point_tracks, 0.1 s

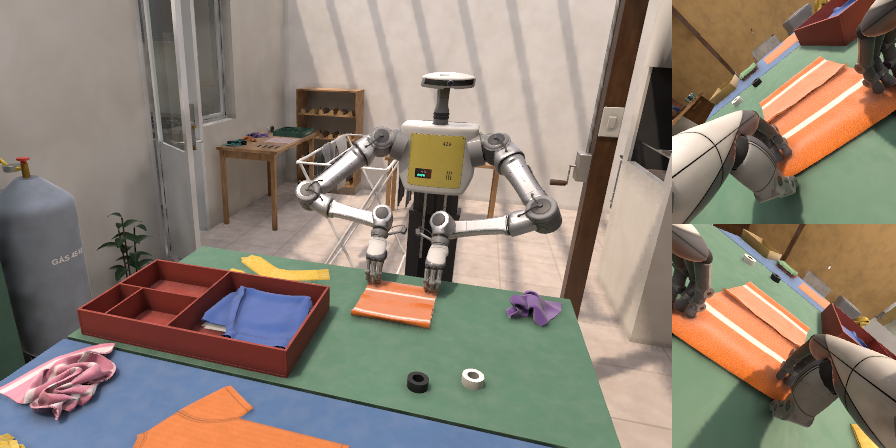R 153 197 1733, -4 95 30, -29 27 -92, 29, tips 15 28 134, 25 73 135, 6 73 135, -11 74 131. L 334 220 1683, -4 95 30, 28 -27 92, 30, tips 15 -27 135, 25 -73 135, 7 -74 135, -11 -74 131. Base. Camera 1595, 2 -94 -34
0: (378.7, 246.0, 1.697)
1: (378.0, 274.3, 1.755)
2: (375.3, 279.4, 1.710)
3: (0.015, 0.028, 0.134)
4: (0.025, 0.073, 0.135)
5: (0.006, 0.073, 0.135)
6: (-0.011, 0.074, 0.131)
10: (432.0, 253.3, 1.647)
11: (429.4, 282.1, 1.706)
12: (428.0, 287.6, 1.660)
13: (0.015, -0.027, 0.135)
14: (0.025, -0.073, 0.135)
15: (0.007, -0.074, 0.135)
16: (-0.011, -0.074, 0.131)
base: (0.000, 0.000, 0.000)

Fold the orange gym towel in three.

0: (378.6, 247.0, 1.699)
1: (377.9, 275.1, 1.757)
2: (375.1, 280.3, 1.711)
5: (0.006, 0.074, 0.135)
10: (431.8, 254.0, 1.648)
11: (429.3, 282.7, 1.707)
12: (427.8, 288.3, 1.661)
15: (0.007, -0.073, 0.135)
16: (-0.011, -0.073, 0.131)
